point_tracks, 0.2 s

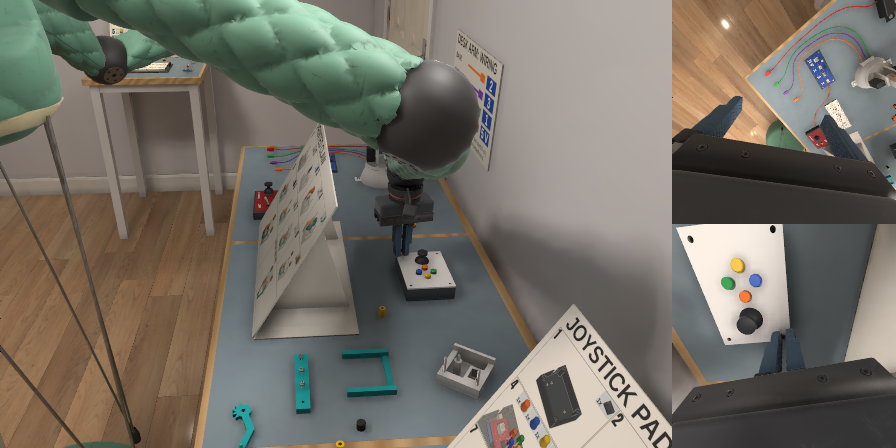R 136 53 1244, -1 87 49, -97 11 -20, 7. L -149 -486 1645, 0 86 50, 70 36 -62, 110. Base. Camera 1503, 0 -87 -49
0: (403.7, 197.1, 1.185)
1: (406.3, 247.5, 1.247)
2: (393.8, 249.0, 1.241)
10: (279.0, 1.8, 1.585)
11: (296.8, 51.5, 1.605)
12: (266.4, 43.4, 1.685)
base: (0.000, 0.000, 0.000)

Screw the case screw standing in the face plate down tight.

0: (403.9, 197.2, 1.186)
1: (405.1, 248.9, 1.243)
2: (395.6, 247.7, 1.247)
10: (279.0, 1.8, 1.585)
11: (296.7, 51.5, 1.605)
12: (266.3, 43.3, 1.685)
